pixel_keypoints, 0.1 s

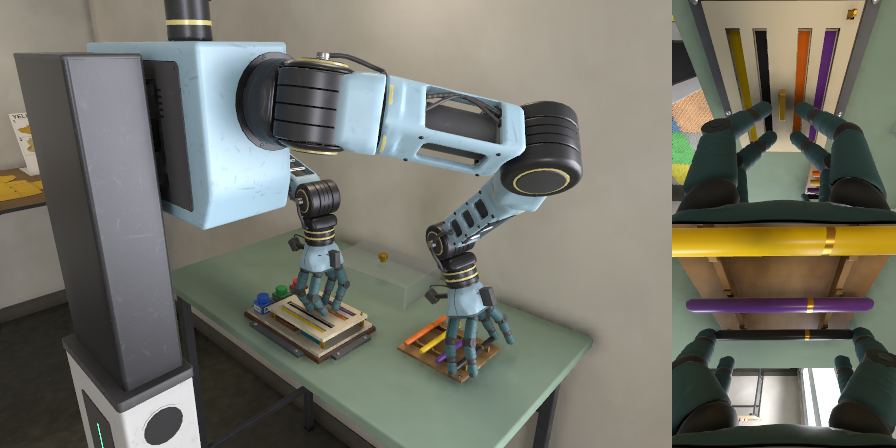R 269 236 877, 28 96 5, 71 -25 66, 112, tips 19 -75 126, 19 76 125, -19 67 129, -19 -67 129. L -25 163 973, 4 96 28, 72 -23 66, 23, tips 19 19 131, 19 -20 131, -19 -16 131, -19 15 131. Base. Camera 557, 0 -94 -35

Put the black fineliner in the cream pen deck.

R627599500t500513505i500482507m500488503r500512503 L486519497498597500478608494t500507500i500495500m500491500r500509500 B500500500
